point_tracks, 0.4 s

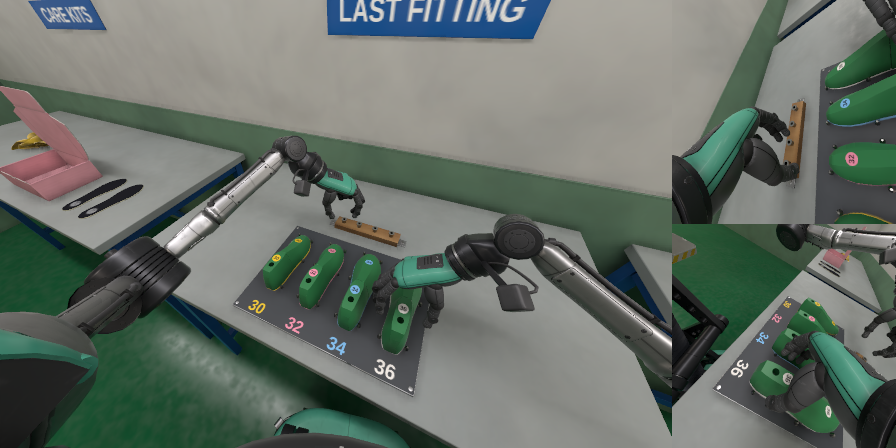R 125 165 414, -7 86 50, -94 -23 25, 69, tips 15 4 125, 21 89 126, 4 88 126, -12 89 122, -28 102 103. L 20 -29 602, 6 66 75, -99 14 -5, 44, tips 15 -17 124, 24 -76 125, 6 -75 126, -10 -40 66, -21 -39 60. Base. Camera 1355, -1 -72 -69
0: (419.8, 262.4, 0.354)
1: (427.9, 320.7, 0.403)
2: (378.7, 304.7, 0.425)
3: (0.015, 0.004, 0.125)
4: (0.021, 0.089, 0.126)
5: (0.004, 0.088, 0.126)
6: (-0.012, 0.089, 0.122)
7: (-0.028, 0.102, 0.103)
10: (340.7, 175.6, 0.513)
11: (330.6, 213.8, 0.601)
12: (354.0, 210.6, 0.604)
13: (0.015, -0.017, 0.124)
14: (0.024, -0.076, 0.125)
15: (0.006, -0.075, 0.126)
16: (-0.010, -0.040, 0.066)
17: (-0.021, -0.039, 0.060)
base: (0.000, 0.000, 0.000)

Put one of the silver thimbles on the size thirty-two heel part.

0: (456.0, 265.2, 0.309)
1: (459.3, 317.1, 0.377)
2: (404.6, 300.1, 0.400)
4: (0.021, 0.090, 0.126)
5: (0.005, 0.088, 0.125)
7: (-0.028, 0.098, 0.106)
10: (361.6, 181.2, 0.580)
11: (349.8, 217.7, 0.658)
12: (367.5, 213.3, 0.670)
13: (0.015, -0.020, 0.124)
14: (0.024, -0.073, 0.125)
15: (0.007, -0.073, 0.126)
